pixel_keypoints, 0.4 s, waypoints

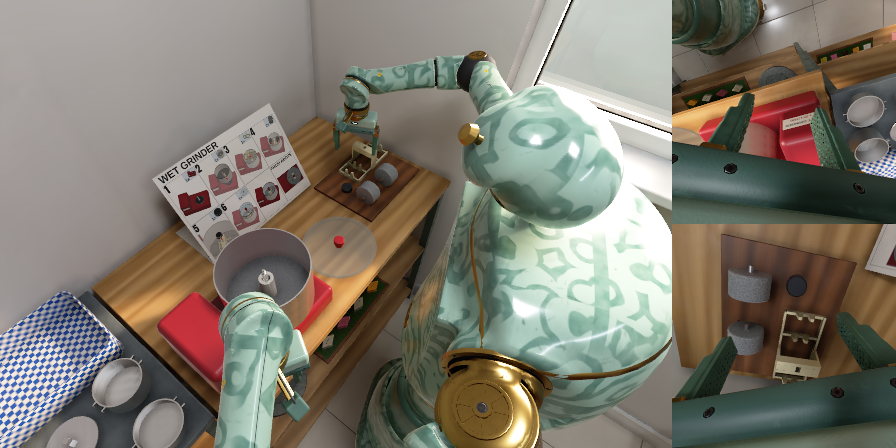R 59 -229 1165, 2 63 78, -97 -18 17, 101. L -98 258 634, 0 62 78, -93 29 -23, 58. Base. Camera 968, 0 -62 -78

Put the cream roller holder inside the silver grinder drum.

R535318610548376591518355611 L429695500 B500500500
